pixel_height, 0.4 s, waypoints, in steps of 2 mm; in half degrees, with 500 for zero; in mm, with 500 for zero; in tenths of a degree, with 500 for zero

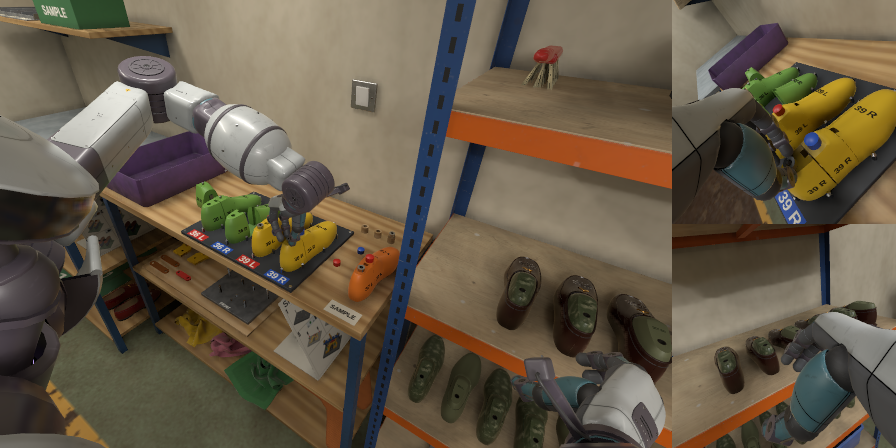R 325 432 273, 2 72 70, 97 -19 17, 80, tips 21 8 153, 30 108 155, 6 108 154. L -107 548 733, -3 100 5, 63 6 -78, 14, tips 22 -41 153, 30 -77 155, 6 -72 153. Base. Camera 1514, 2 57 82, 100 -4 0

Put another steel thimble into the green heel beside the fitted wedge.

R557375541500500500501t500500500i500500500m500500500 L288229492500501500509t499504500i500497500m500494501 B500500500
